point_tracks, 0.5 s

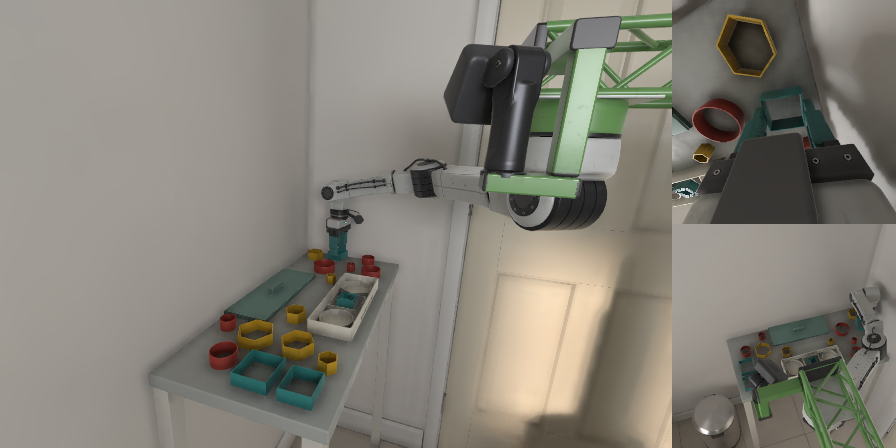R 7 95 1204, -4 97 25, 50 -20 84, 54. Camera 434, 4 -97 -25
0: (338.3, 217.1, 1.174)
1: (331.9, 251.6, 1.173)
2: (341.8, 246.1, 1.236)

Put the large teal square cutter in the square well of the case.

0: (340.7, 207.6, 1.084)
1: (334.3, 244.9, 1.083)
2: (343.9, 239.5, 1.146)
